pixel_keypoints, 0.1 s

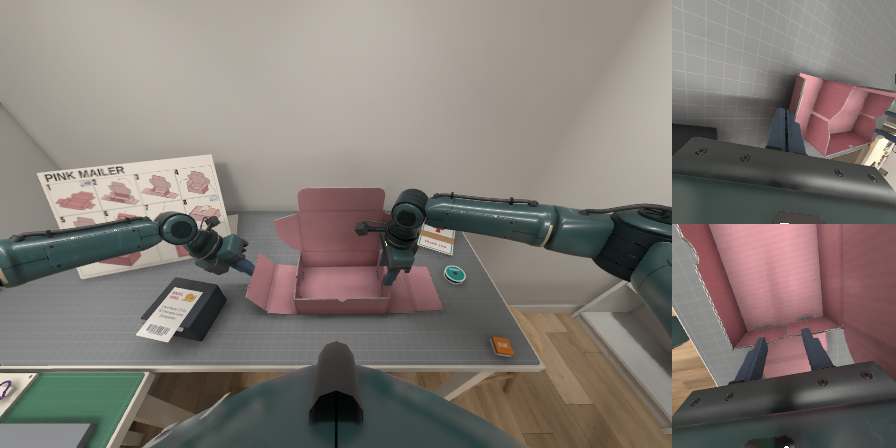R 128 122 575, -8 73 68, -4 -68 73, 48. L -222 122 590, 47 55 69, 88 -36 -31, 1. Base. Head 0 42. Camera 1406, 0 -74 -67

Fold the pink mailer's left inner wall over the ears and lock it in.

R560527514551593505546556515 L382524468428554464416562478 B500500500 E500500
